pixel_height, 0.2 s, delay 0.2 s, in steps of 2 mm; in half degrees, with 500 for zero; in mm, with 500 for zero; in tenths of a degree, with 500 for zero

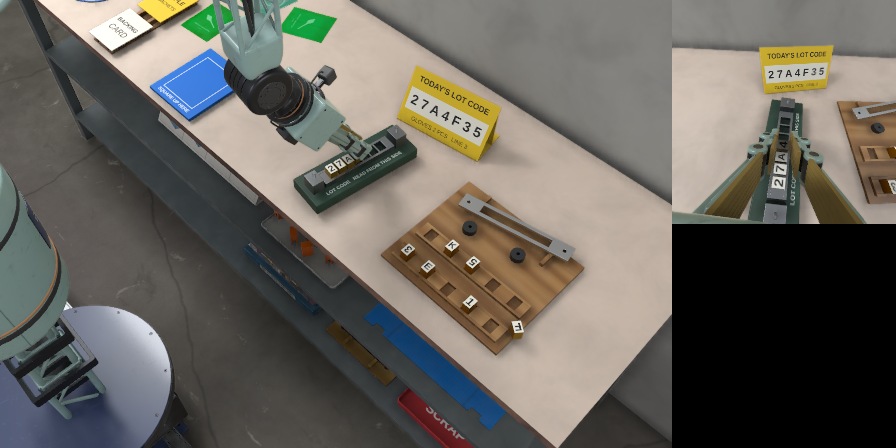R 12 1074 937, 46 83 31, 57 -1 -82, 21. Base. Camera 1986, -2 82 57, 100 3 0

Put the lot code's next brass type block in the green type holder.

R355148449500500500493
